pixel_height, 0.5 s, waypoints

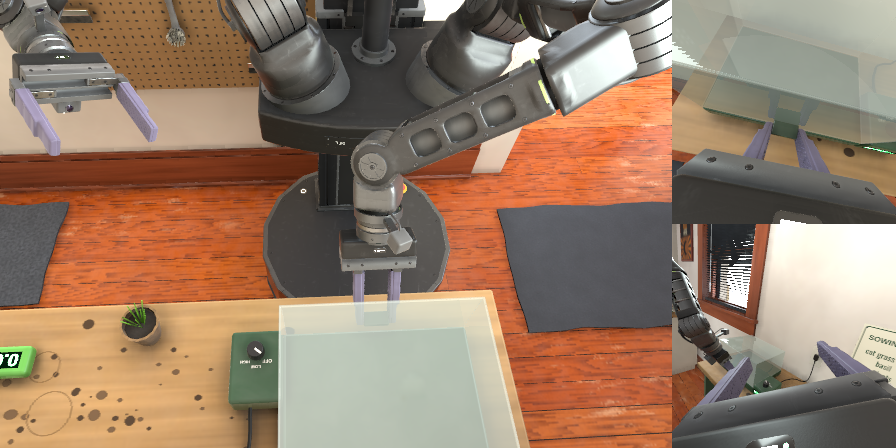R -283 474 428, 60 7 -79, -70 -42 -57, 110. L 80 748 303, 3 85 -53, -100 0 -6, 40. Camera 804, 2 85 53, 100 -2 0

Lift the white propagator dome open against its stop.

R103134331 L378306106499501500495
